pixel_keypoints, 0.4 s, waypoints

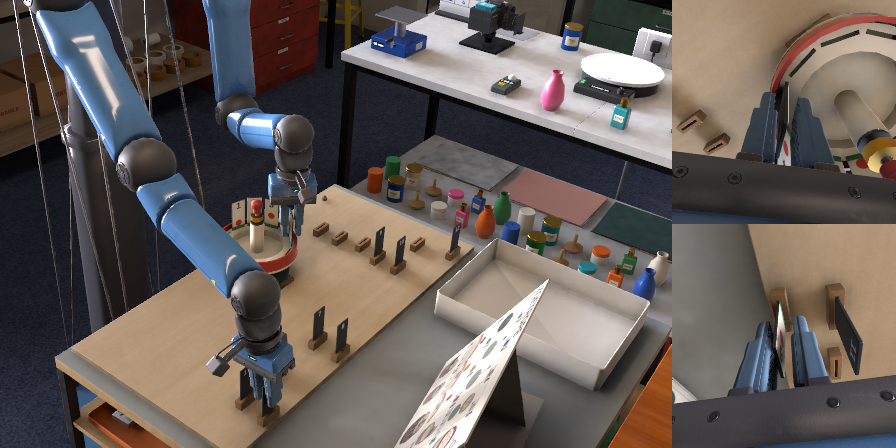R -116 289 1385, 3 81 59, -81 -33 49, 18. L -95 9 1725, -6 84 54, -99 4 -17, 18. Base. Camera 1066, 6 -84 -54

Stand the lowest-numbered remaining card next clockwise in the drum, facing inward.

R425676500436755503427748496 L456432500 B500500500
